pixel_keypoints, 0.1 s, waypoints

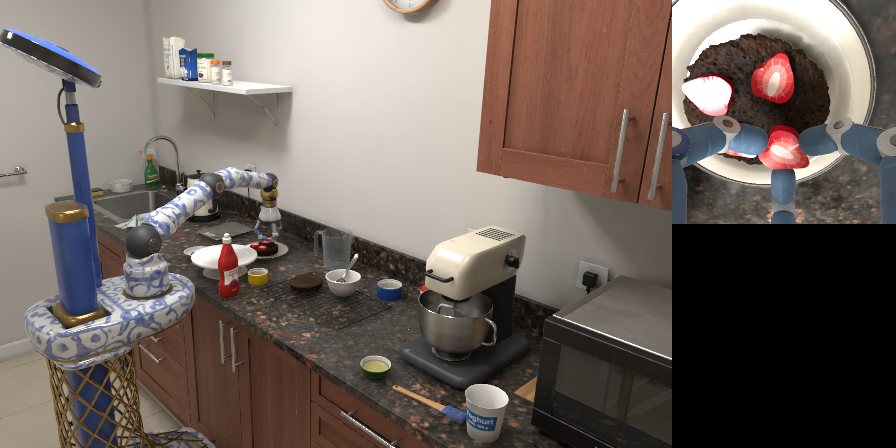R -276 68 2432, -1 95 30, 100 4 -7, 25, tips 0 -21 133, 17 10 133, -17 9 133. Base. Camera 871, 1 -95 -31

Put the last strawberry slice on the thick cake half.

R435489503433528504439530503t500501499i498499500m502499500 B500499500
